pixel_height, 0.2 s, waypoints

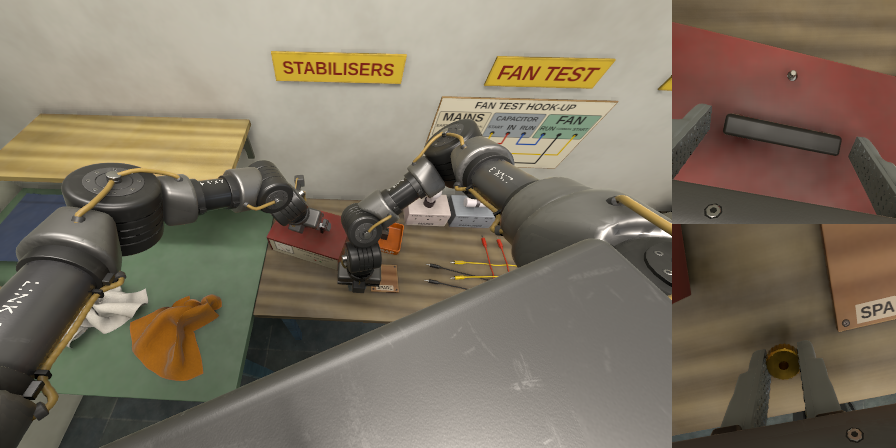R 60 753 275, 0 100 0, 100 0 -7, 23. L -81 659 442, 14 91 39, 95 -1 -32, 110. Base. Head -22 56. Camera 791, 0 83 55, 100 0 0

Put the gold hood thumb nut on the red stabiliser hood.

R353274090500499499478 L302220159
